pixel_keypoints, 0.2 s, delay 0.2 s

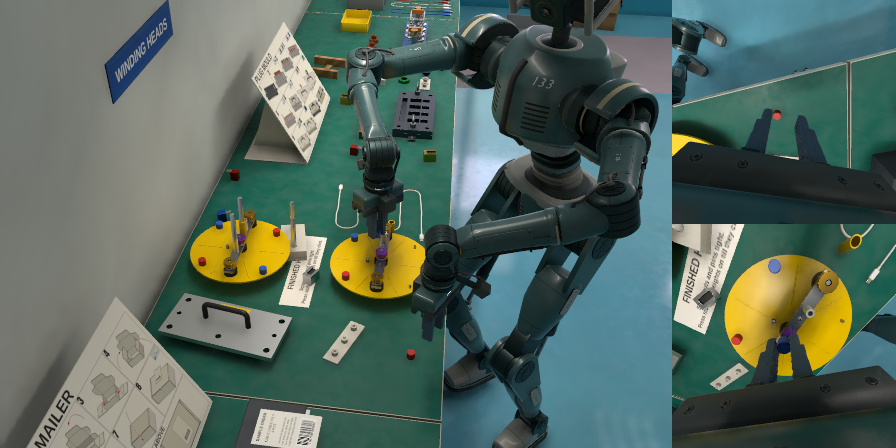R 93 15 1643, 0 80 60, 81 -36 47, 17. L 192 206 1419, 0 80 60, -58 49 -65, 32. Base. Camera 1135, 0 -80 -60

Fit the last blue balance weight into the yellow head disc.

R541444500536511503543506498 L600585500 B509525567
